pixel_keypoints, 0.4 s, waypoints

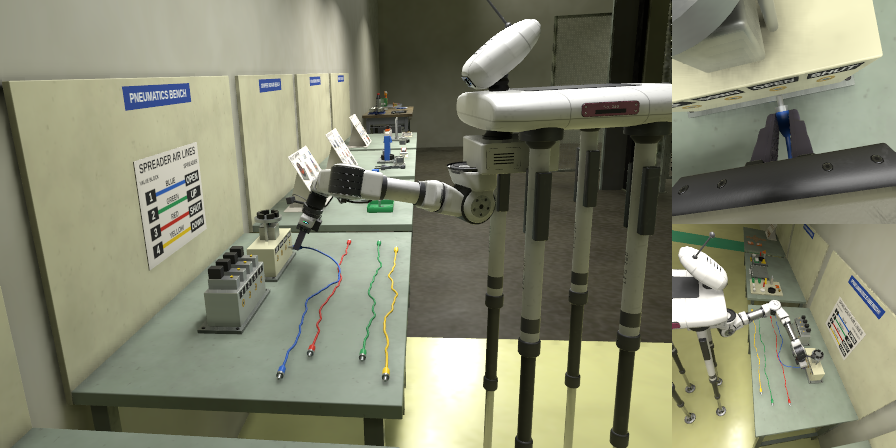R -131 73 1868, -38 87 30, 13 -27 95, 15. Base. Camera 1420, -5 -96 -26

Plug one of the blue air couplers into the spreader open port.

R471484501458532505459529498 B500500500
